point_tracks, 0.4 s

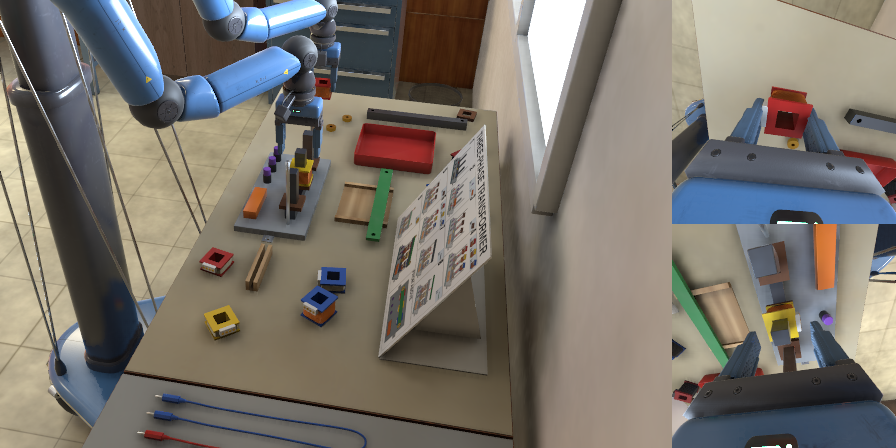R -83 -169 1465, -3 79 61, -98 -13 12, 71. L -41 -396 1854, -3 79 61, 99 10 -7, 55. Base. Camera 1672, 4 -79 -61
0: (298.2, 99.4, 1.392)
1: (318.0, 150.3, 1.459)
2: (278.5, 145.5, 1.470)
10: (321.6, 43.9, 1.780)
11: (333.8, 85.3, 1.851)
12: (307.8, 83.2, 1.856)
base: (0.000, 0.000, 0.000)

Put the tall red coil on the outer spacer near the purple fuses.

0: (306.2, 96.3, 1.352)
1: (325.9, 148.2, 1.422)
2: (285.0, 144.0, 1.429)
10: (333.9, 43.2, 1.702)
11: (344.7, 86.3, 1.772)
12: (321.2, 84.4, 1.778)
